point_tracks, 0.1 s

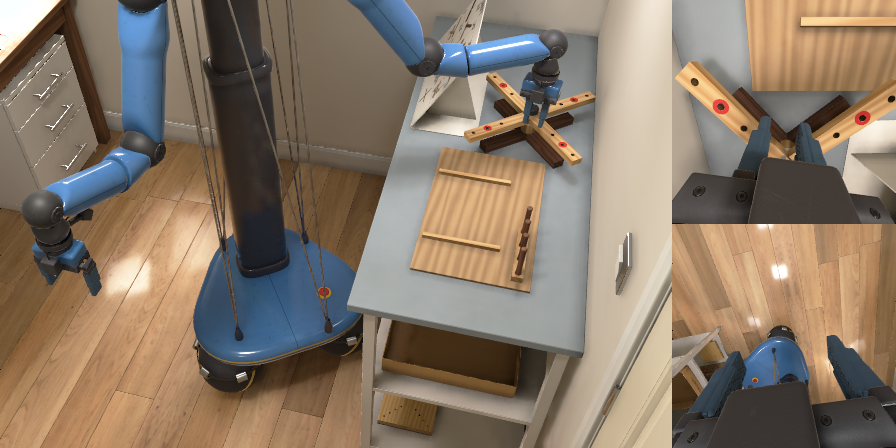R -557 124 1597, 1 68 73, -96 -21 21, 94. L 528 -279 2004, -2 73 69, -90 -32 30, 30. Base. Camera 2229, -1 -68 -73
0: (56.8, 244.0, 1.509)
1: (96.6, 287.3, 1.586)
2: (49.1, 275.3, 1.609)
10: (542.5, 79.8, 1.922)
11: (523.7, 115.9, 2.012)
12: (542.3, 121.0, 1.996)
base: (0.000, 0.000, 0.000)

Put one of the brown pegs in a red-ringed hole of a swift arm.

0: (56.8, 243.9, 1.510)
1: (96.6, 287.2, 1.586)
2: (49.2, 275.2, 1.609)
10: (542.3, 90.3, 1.890)
11: (523.0, 128.7, 1.973)
12: (542.5, 132.3, 1.962)
